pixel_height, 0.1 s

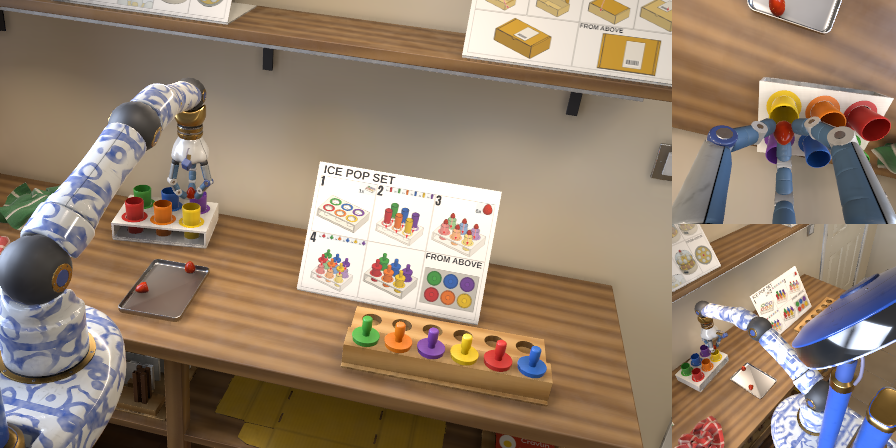R -293 819 1604, -1 100 1, -90 -1 43, 20, tips 0 -19 146, 16 10 146, -14 8 146. Base. Camera 957, 4 48 88, 100 -8 0

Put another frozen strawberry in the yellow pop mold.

R190195124500500500486t500500499i499500500m501499499 B500500500
